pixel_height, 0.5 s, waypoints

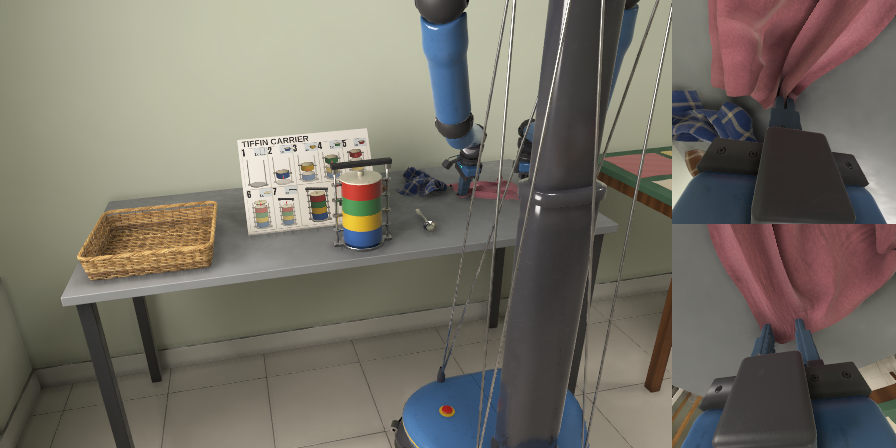R 619 701 1725, 0 100 0, 31 0 95, 32. L 415 695 1753, -6 96 26, 19 26 -95, 2. Base. Camera 715, -2 42 91, 100 4 0

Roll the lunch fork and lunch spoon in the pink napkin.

R523192011500500500480 L462190020500500500498 B500500500
